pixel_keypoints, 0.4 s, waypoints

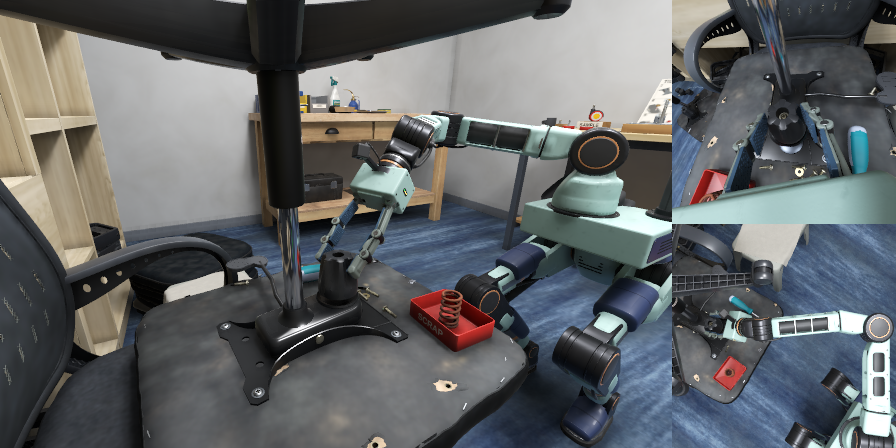R 9 57 540, -50 81 -30, -75 -24 61, 58. Base. Camera 886, 0 -94 -33

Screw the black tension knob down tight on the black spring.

R548474464515567494493543507 B500500500
